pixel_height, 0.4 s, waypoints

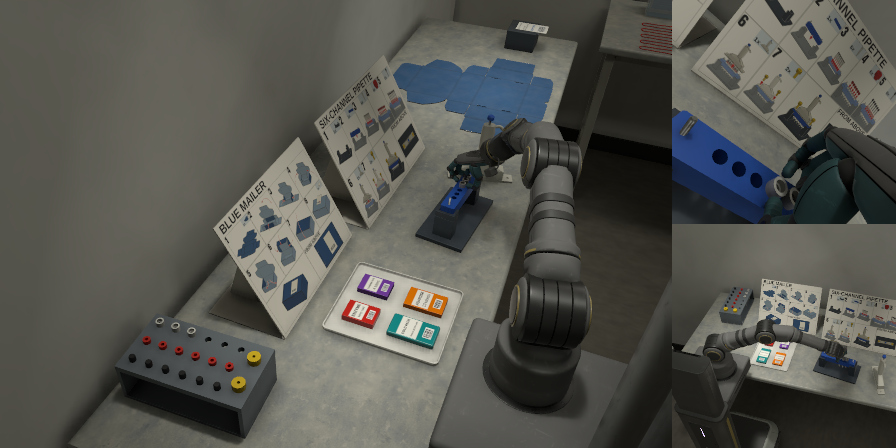R 325 889 1255, -2 100 4, -71 -4 70, 13, tips 15 21 91, 15 57 92, 5 37 59. Base. Camera 991, 1 63 78, 100 -2 0

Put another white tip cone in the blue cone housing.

R451181136500491500499t500500500i500500500m500500503
